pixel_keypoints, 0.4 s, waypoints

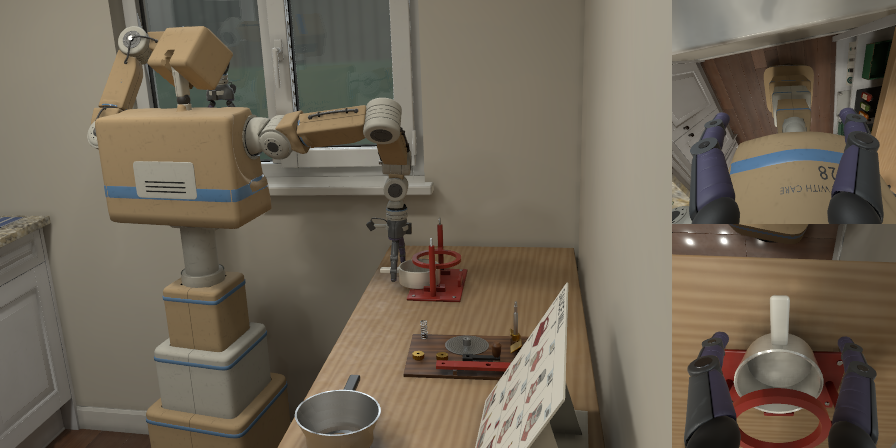R 178 124 2105, 5 95 29, 26 -30 92, 126, tips 0 -74 146, 0 73 147. L -351 -290 2319, 7 96 28, 93 5 -37, 126, tips 0 75 146, 0 -74 147. Base. Camera 783, -7 -96 -29

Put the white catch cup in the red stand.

R538496530535568530545542528t500499501i500500499 L384304500408361500368361500 B500500500
